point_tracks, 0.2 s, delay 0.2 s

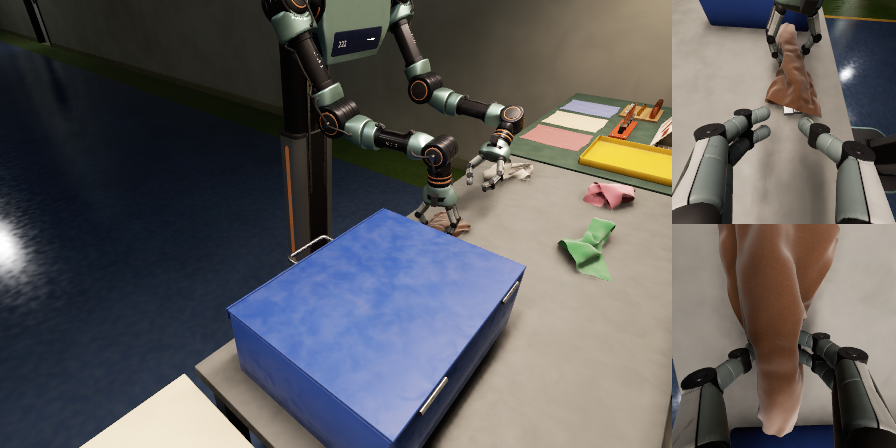R 285 19 1096, 12 84 53, 85 19 -49, 38, tips 0 -35 145, 12 20 147, -12 20 147. L 431 -124 1193, -50 85 -15, -76 -35 55, 30, tips 0 24 145, 12 -23 146, -12 -23 146. Base. Camera 1458, 0 -84 -54
0: (438.3, 191.6, 1.032)
1: (427.5, 227.6, 1.110)
2: (447.8, 231.8, 1.081)
3: (0.000, -0.035, 0.145)
4: (0.012, 0.020, 0.147)
5: (-0.012, 0.020, 0.147)
10: (494.9, 149.3, 1.210)
11: (469.5, 179.5, 1.206)
12: (485.3, 184.4, 1.179)
13: (0.000, 0.024, 0.145)
14: (0.012, -0.023, 0.146)
15: (-0.012, -0.023, 0.146)
base: (0.000, 0.000, 0.000)

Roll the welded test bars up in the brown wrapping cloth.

0: (440.7, 196.0, 1.026)
1: (429.8, 229.5, 1.109)
2: (444.2, 234.5, 1.087)
3: (0.000, -0.002, 0.133)
4: (0.012, -0.007, 0.135)
5: (-0.012, -0.007, 0.135)
10: (494.8, 149.2, 1.210)
11: (469.3, 179.4, 1.206)
12: (485.2, 184.3, 1.179)
